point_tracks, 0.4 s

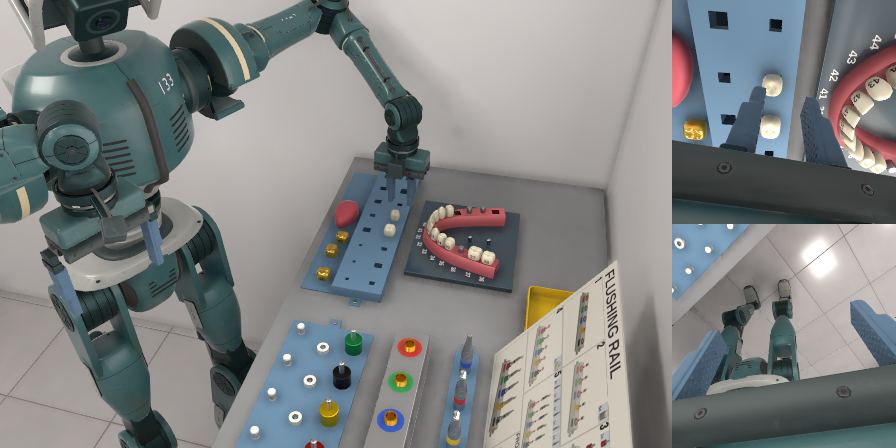R -280 69 823, 3 79 62, -67 47 -57, 110. L 143 -59 1432, 4 79 61, 91 23 -35, 32. Base. Camera 923, -3 -79 -62
0: (90.2, 201.0, 0.749)
1: (157.0, 251.7, 0.860)
2: (68.6, 305.3, 0.785)
10: (401.2, 149.8, 1.358)
11: (411.1, 198.9, 1.422)
12: (388.8, 193.8, 1.441)
base: (0.000, 0.000, 0.000)

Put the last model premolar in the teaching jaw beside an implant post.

0: (90.5, 200.7, 0.748)
1: (157.3, 251.5, 0.860)
2: (68.9, 305.0, 0.785)
10: (395.7, 158.0, 1.371)
11: (405.9, 205.3, 1.438)
12: (382.9, 201.9, 1.451)
